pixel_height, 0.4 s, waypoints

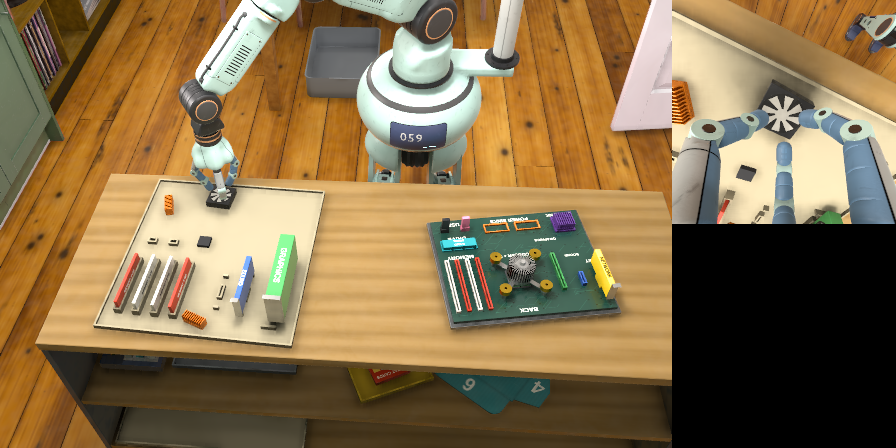R -320 1124 1154, 0 100 0, 98 0 -22, 36, tips 0 -26 146, 23 13 146, -22 13 147. Base. Camera 1176, -3 74 67, 100 4 0

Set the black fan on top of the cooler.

R222194023500500500542t500479500i518510500m481510500
